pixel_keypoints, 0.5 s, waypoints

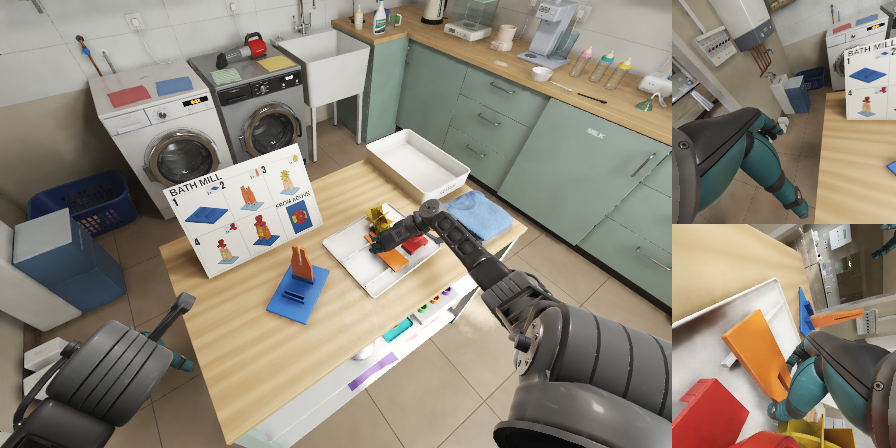R 146 72 1001, -35 19 91, -79 46 -40, 35, tips 15 12 124, 15 79 125, 6 44 74, -10 40 66. L -288 207 474, 7 54 84, 94 25 -24, 96, tips 15 12 123, 21 -106 124, 4 -106 125, -13 -107 122. Base. Camera 821, 0 -65 -76

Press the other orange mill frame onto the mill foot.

R561521496545525493538533501t500508499i500491499m500500496r500500496 L267665500 B500500500
